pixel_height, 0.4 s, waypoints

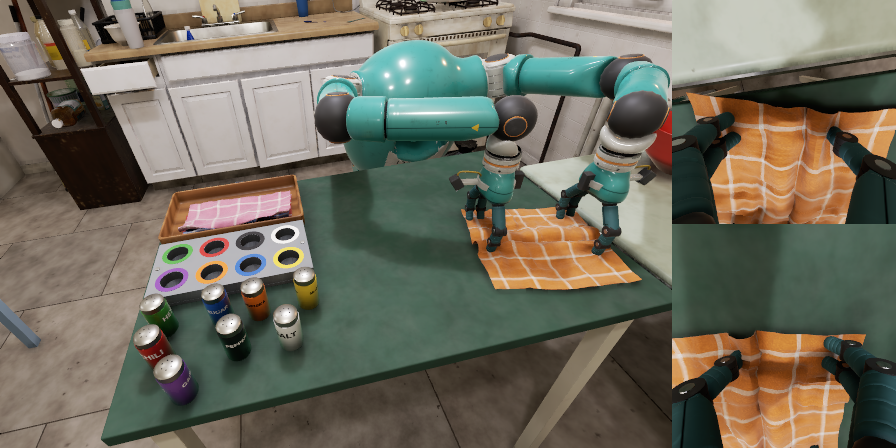R 271 464 551, 0 100 1, 0 -1 100, 82, tips 0 -50 145, 12 51 146, -12 48 146. L 459 464 535, 0 100 0, 1 0 -100, 96, tips 0 55 146, 12 -60 146, -12 -56 146. Base. Camera 480, -4 61 79, 100 6 0

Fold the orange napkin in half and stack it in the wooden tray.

R482229016500500500497t500500500i500495500m500500500 L580228016500500500494t500499500i500506501m500503501 B500500500
